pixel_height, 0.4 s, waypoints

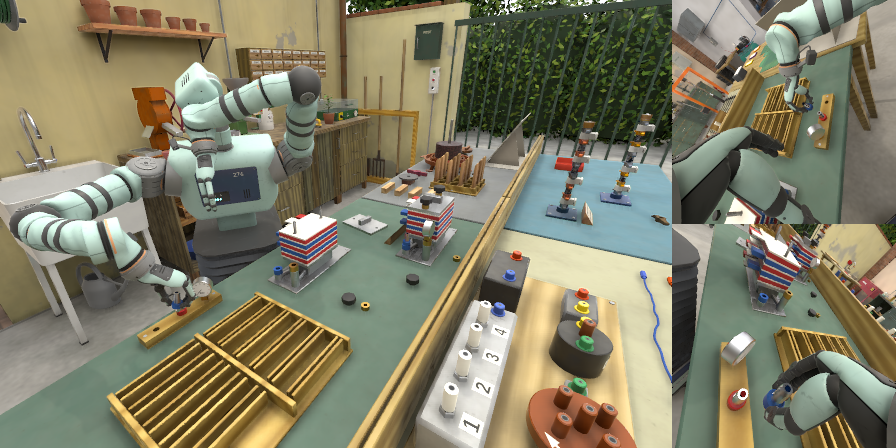R -372 454 557, -17 98 12, 98 16 14, 17, tips 13 25 104, 20 55 105, 5 54 105. L -345 296 785, -3 99 14, -32 -15 93, 81, tips 13 10 103, 18 -89 104, 3 -90 105. Base. Camera 537, -1 44 90, 100 3 0

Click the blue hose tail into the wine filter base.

R215285086496487521486t501513496i499493498m500496498 L209197241499500500500 B500500499
